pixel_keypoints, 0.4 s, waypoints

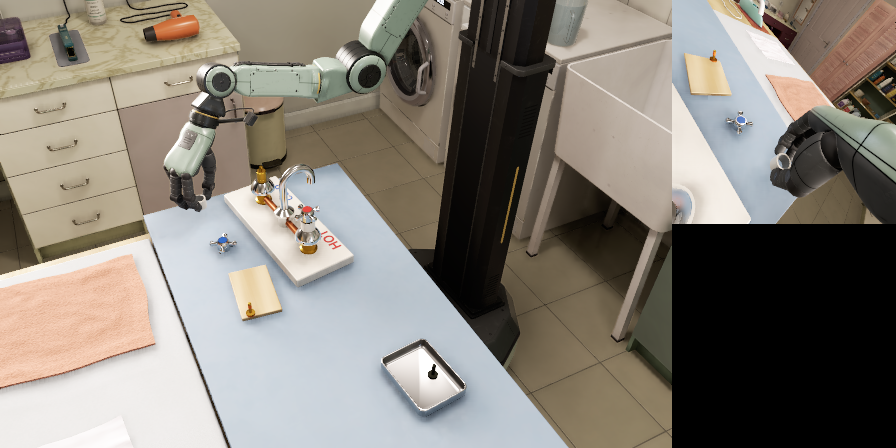R -303 -56 1450, 1 76 65, -55 55 -63, 21, tips 20 35 148, 31 75 149, 8 75 149, -13 51 68. Base. Camera 957, 0 -76 -65

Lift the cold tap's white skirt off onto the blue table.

R357416517369476513361485519t500514496i499493498m500493497r500500500 B500500500
